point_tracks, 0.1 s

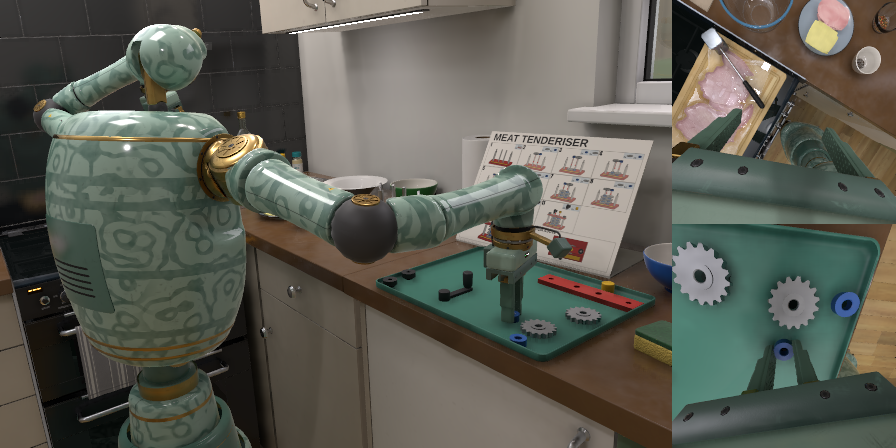R 301 150 969, 6 96 26, -60 25 -76, 24. L -440 -239 1543, 25 84 48, 78 12 -61, 110. Base. Camera 446, -6 -96 -27
0: (511.9, 243.4, 0.937)
1: (515.2, 305.7, 0.985)
2: (505.9, 314.9, 0.952)
10: (156.4, 93.8, 1.485)
11: (188.6, 136.3, 1.503)
12: (159.7, 135.1, 1.583)
base: (0.000, 0.000, 0.000)

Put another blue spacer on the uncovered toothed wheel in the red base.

0: (511.0, 238.0, 0.936)
1: (514.0, 300.9, 0.982)
2: (505.5, 309.2, 0.952)
10: (156.4, 93.8, 1.486)
11: (188.6, 136.3, 1.503)
12: (159.7, 135.1, 1.583)
